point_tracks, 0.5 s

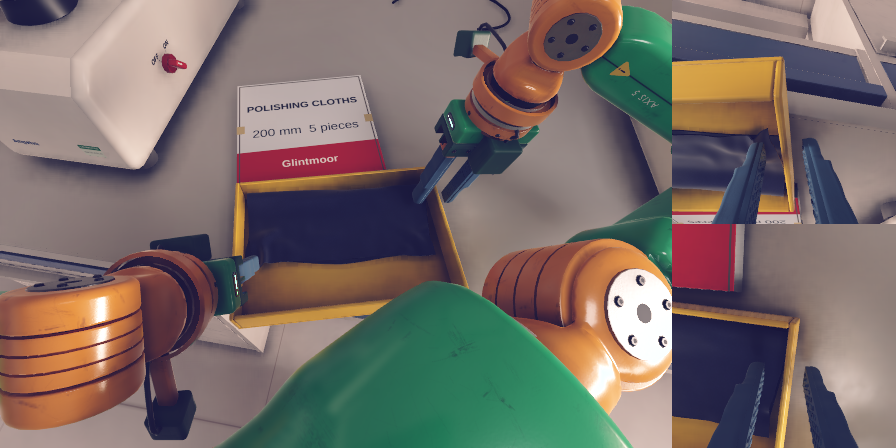R 128 -40 432, -15 45 88, 98 -4 19, 30. L -115 48 379, 1 -2 100, -99 14 1, 29. Camera 1198, 0 -50 -87
0: (485.2, 126.6, 0.327)
1: (415.9, 192.6, 0.427)
2: (452.1, 191.7, 0.437)
10: (185.0, 288.8, 0.259)
11: (211.9, 268.7, 0.379)
12: (254.3, 262.8, 0.379)

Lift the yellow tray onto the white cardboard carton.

0: (484.0, 129.5, 0.330)
1: (417.3, 194.0, 0.432)
2: (449.6, 193.2, 0.440)
10: (185.8, 290.9, 0.262)
11: (214.6, 270.3, 0.382)
12: (252.4, 265.0, 0.382)
